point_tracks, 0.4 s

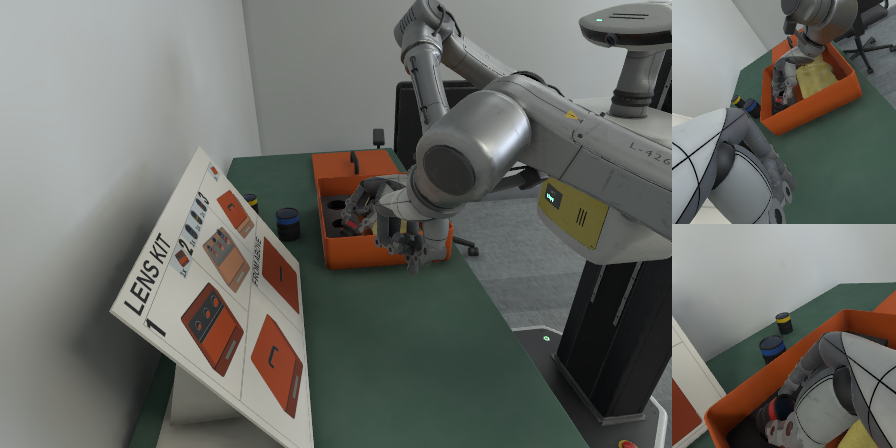R 36 0 840, -58 81 -6, -60 -38 70, 14, tips 15 30 134, 17 73 135, 7 48 68, -11 45 61. L 103 59 558, 3 87 49, 35 45 -82, 0, tips 23 -48 87, 19 -51 134, 6 -47 81, -11 -44 72. Base. Camera 1300, -3 -87 -49
0: (385.7, 176.2, 0.847)
1: (357.8, 226.2, 0.828)
2: (347.4, 220.0, 0.852)
3: (0.015, 0.030, 0.134)
4: (0.017, 0.073, 0.135)
5: (0.007, 0.048, 0.068)
6: (-0.011, 0.045, 0.061)
10: (416.6, 185.6, 0.499)
11: (414.2, 269.8, 0.549)
12: (406.9, 262.0, 0.566)
13: (0.023, -0.048, 0.087)
14: (0.019, -0.051, 0.134)
15: (0.006, -0.047, 0.081)
16: (-0.011, -0.044, 0.072)
base: (0.000, 0.000, 0.000)

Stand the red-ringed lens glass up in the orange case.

0: (378.9, 164.3, 0.821)
1: (353.7, 218.5, 0.822)
2: (347.5, 214.8, 0.836)
3: (0.016, 0.045, 0.130)
4: (0.018, 0.060, 0.132)
6: (-0.011, 0.047, 0.060)
10: (416.5, 185.6, 0.499)
11: (414.2, 269.8, 0.549)
12: (406.9, 261.9, 0.566)
13: (0.023, -0.048, 0.086)
14: (0.018, -0.051, 0.134)
16: (-0.011, -0.043, 0.072)
